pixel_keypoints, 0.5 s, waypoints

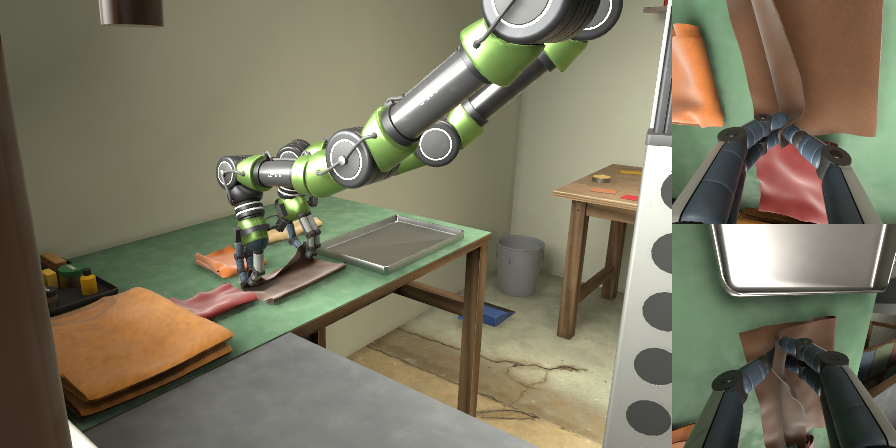R -67 67 1446, 36 93 1, 70 -26 -66, 0, tips 0 -7 146, 12 3 147, -12 5 147. L -188 118 1293, -10 88 46, 55 44 -71, 0, tips 0 5 147, 12 -5 147, -12 -8 148. Base. Camera 534, -1 -95 -30

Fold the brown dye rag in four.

R455472500468542502476537498t500518491i500486493m500485493 L417510498416585500407564513t500520499i500482499m500482499 B500500500
